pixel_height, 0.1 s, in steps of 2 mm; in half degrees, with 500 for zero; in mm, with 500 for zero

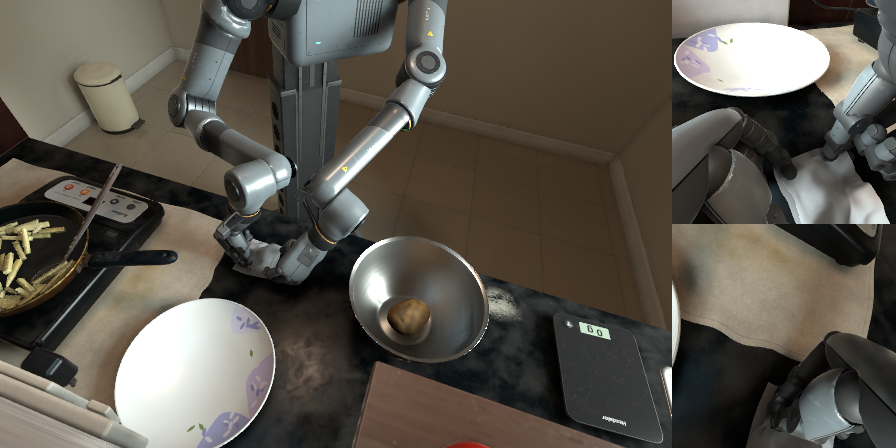R -154 692 444, 32 91 -27, -80 41 43, 0, tips 15 42 124, 24 51 125, 6 44 70, -13 40 61. L -88 704 440, -50 79 34, 35 -17 92, 33, tips 13 -4 123, 25 -63 124, 6 -44 73, -13 -41 65. Camera 1577, 6 78 63, 100 -7 0

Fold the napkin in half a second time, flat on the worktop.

R243259442t502507498i499492497m500500497r500501498 L273264436508490498501t500499500i500499501m500500500r500500499
